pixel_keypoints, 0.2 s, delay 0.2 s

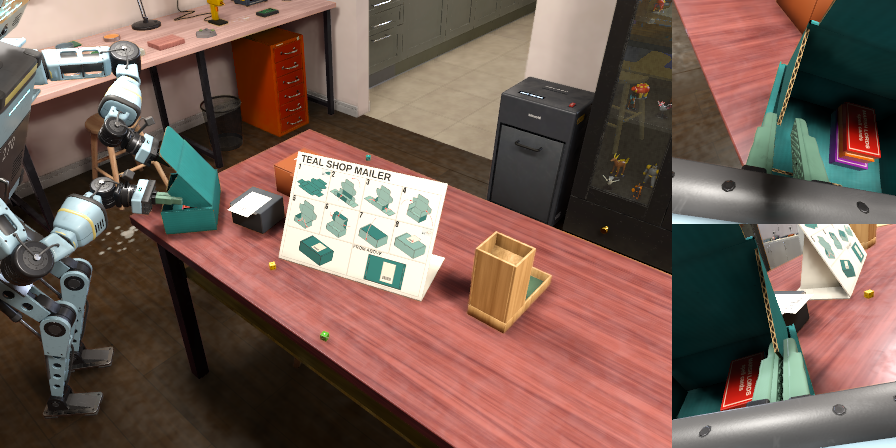R -460 -71 1676, 99 9 14, 6 60 -80, 2. L -507 -189 1822, 80 42 43, 17 54 -83, 16. Base. Camera 1006, -3 -81 -58

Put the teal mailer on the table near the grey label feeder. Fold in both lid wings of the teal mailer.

R300457500343458502342467498 L303338497327387497333375499 B500500500
